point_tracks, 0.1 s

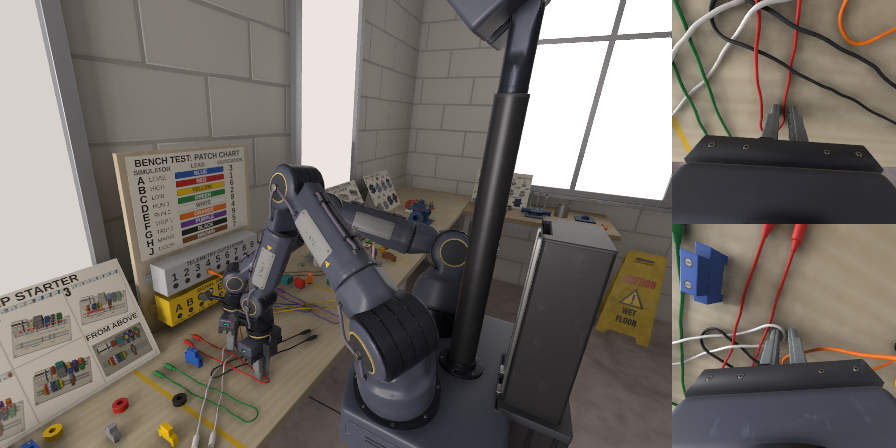R -310 357 983, -14 94 32, 6 -31 95, 12. L -198 397 881, -4 95 32, 55 -24 80, 12. Base. Camera 679, 4 -95 -32
0: (233.1, 308.0, 0.945)
1: (229.3, 345.9, 0.967)
2: (233.2, 338.8, 0.998)
10: (259.5, 333.4, 0.843)
11: (265.4, 367.5, 0.894)
12: (256.6, 374.7, 0.868)
base: (0.000, 0.000, 0.000)

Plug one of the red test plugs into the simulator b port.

0: (233.3, 309.4, 0.946)
1: (229.5, 347.2, 0.969)
2: (233.3, 340.1, 0.999)
10: (259.7, 334.7, 0.844)
11: (265.5, 368.6, 0.895)
12: (256.8, 375.9, 0.870)
